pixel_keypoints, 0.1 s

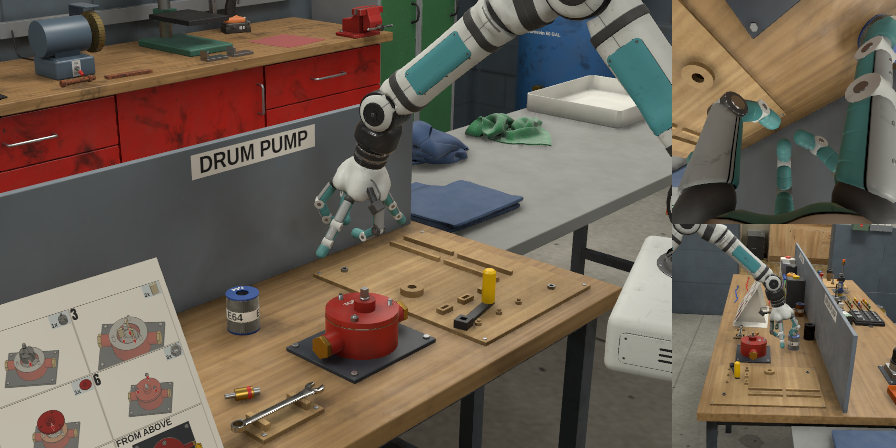R 20 11 1773, -25 81 53, -71 -53 47, 24, tips 0 -20 133, 110 -35 132, 12 16 133, -12 16 133, -112 -36 130. Base. Camera 1613, -1 -94 -35

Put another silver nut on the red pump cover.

R520420532516512527500496529t500500500i504499496m499500500r500500500l498499498 B500500500
